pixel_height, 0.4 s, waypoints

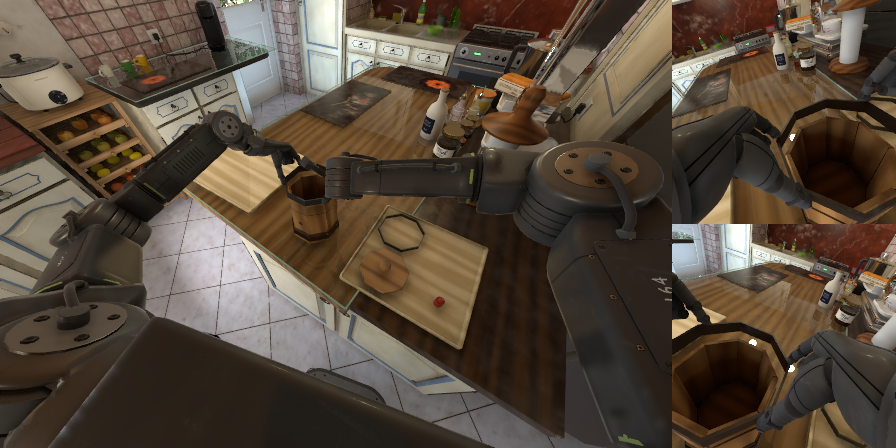R -7 419 435, -37 90 24, 54 0 84, 46, tips 10 -1 105, 10 77 106, 5 38 53, -9 36 47, -18 35 42. L -120 418 507, 38 89 -25, -54 0 -84, 48, tips 10 2 105, 11 -80 106, 6 -38 52, -9 -36 47, -18 -35 42. Base. Head 18 52. Camera 611, 0 79 61, 100 0 0

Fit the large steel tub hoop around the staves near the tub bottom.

R330203141501500500485t507513502i502488501m500500500r500500500l501499501 L294186140500500499485t506486502i503512502m500500500r500500500l500500500 B500500500 E500500
